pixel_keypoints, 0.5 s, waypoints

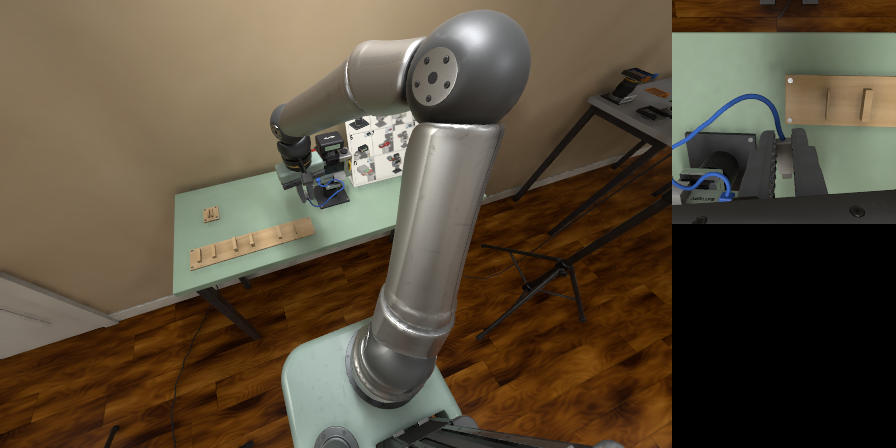R -82 -77 695, 7 58 81, -90 38 -20, 12. Base. Camera 665, 0 -59 -81

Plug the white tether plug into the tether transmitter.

R453354400464416410456420411 B500500500
